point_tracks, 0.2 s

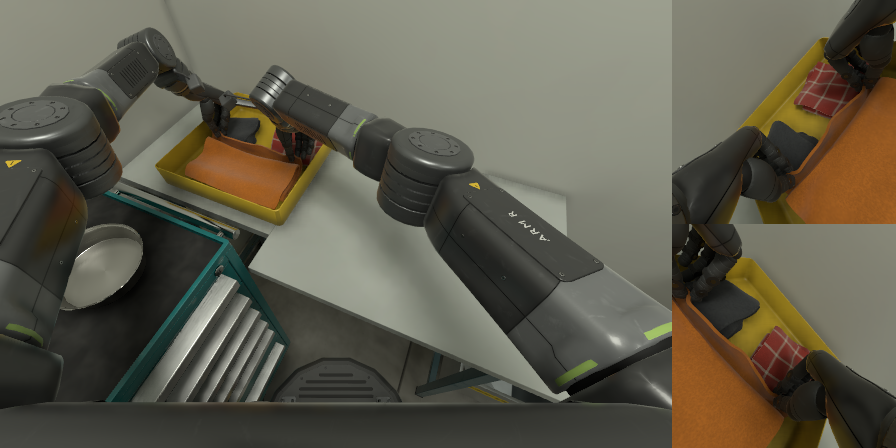R -109 -173 711, -2 67 74, 13 -74 66, 0, tips 15 40 125, 23 50 126, 4 50 125, -13 47 122, -28 49 109. L -294 -239 730, -10 65 75, -59 57 -57, 0, tips 15 -36 125, 20 -50 126, 5 -48 125, -13 -47 122, -28 -49 109. Base. Head 0 55. Camera 532, 0 -56 -83
0: (285.8, 106.8, 0.622)
1: (290.2, 155.9, 0.704)
2: (292.0, 151.3, 0.718)
3: (0.015, 0.040, 0.125)
4: (0.023, 0.050, 0.126)
5: (0.004, 0.050, 0.125)
6: (-0.013, 0.047, 0.122)
7: (-0.028, 0.049, 0.109)
10: (209.0, 81.5, 0.640)
11: (216.6, 131.1, 0.725)
12: (223.1, 128.2, 0.736)
13: (0.015, -0.036, 0.125)
14: (0.020, -0.050, 0.126)
15: (0.005, -0.048, 0.125)
16: (-0.013, -0.047, 0.122)
17: (-0.028, -0.049, 0.109)
base: (0.000, 0.000, 0.000)
head: (0.001, 0.960)

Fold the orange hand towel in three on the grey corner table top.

0: (285.8, 106.9, 0.622)
1: (290.1, 156.0, 0.704)
2: (292.0, 151.3, 0.718)
3: (0.017, 0.065, 0.115)
4: (0.020, 0.036, 0.120)
5: (0.004, 0.044, 0.122)
7: (-0.027, 0.049, 0.109)
10: (208.6, 81.7, 0.640)
11: (216.4, 131.4, 0.724)
12: (222.8, 128.4, 0.735)
13: (0.017, -0.061, 0.115)
14: (0.019, -0.035, 0.120)
15: (0.005, -0.042, 0.122)
